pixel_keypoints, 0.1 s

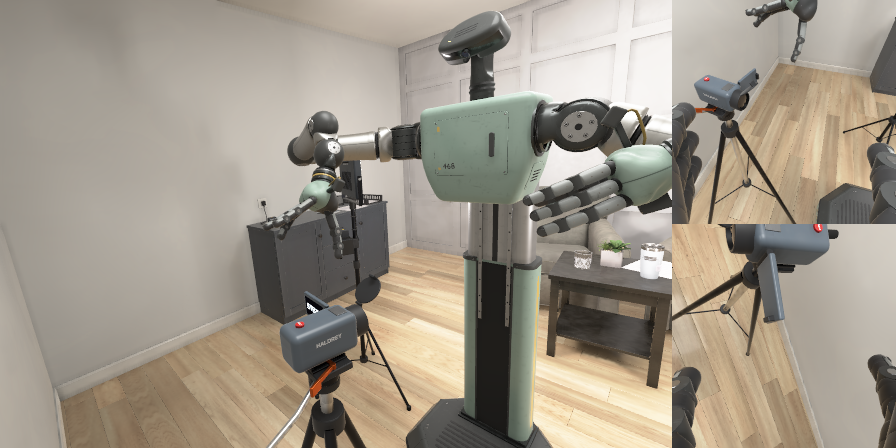R -55 42 717, -16 92 -35, -81 -33 -49, 126, tips 0 -76 145, 23 99 132, 0 73 147, -23 101 130. L 319 -28 495, -75 35 56, 54 -18 82, 126, tips 0 76 145, 23 -74 147, 0 -74 147, -23 -74 147. Camera 1323, -9 -97 -21

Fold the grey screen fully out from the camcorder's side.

R484454500501540501446511500t500500500i500504496m500499501r500502499 L804422500
